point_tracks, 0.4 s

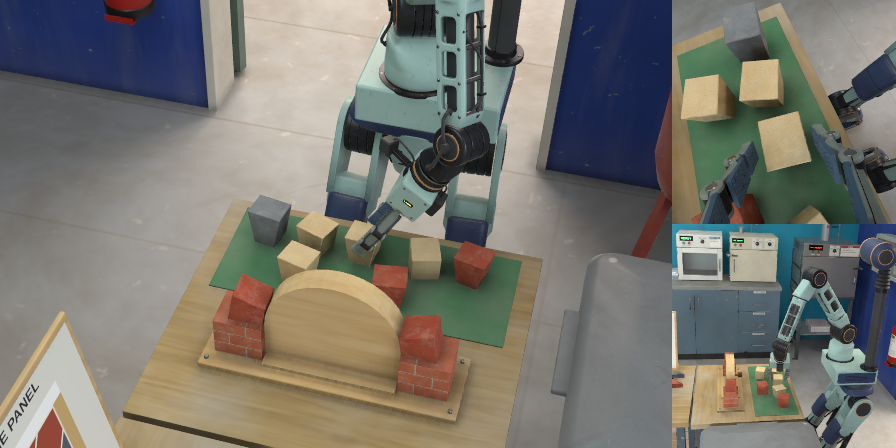R 61 14 1937, -48 50 72, 38 -62 68, 68. Base. Camera 1372, 1 -74 -68
0: (406.4, 194.8, 1.850)
1: (360.9, 247.1, 1.907)
2: (379.2, 215.1, 1.967)
base: (0.000, 0.000, 0.000)

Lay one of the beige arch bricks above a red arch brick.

0: (403.1, 201.7, 1.864)
1: (357.8, 253.3, 1.920)
2: (376.2, 221.4, 1.981)
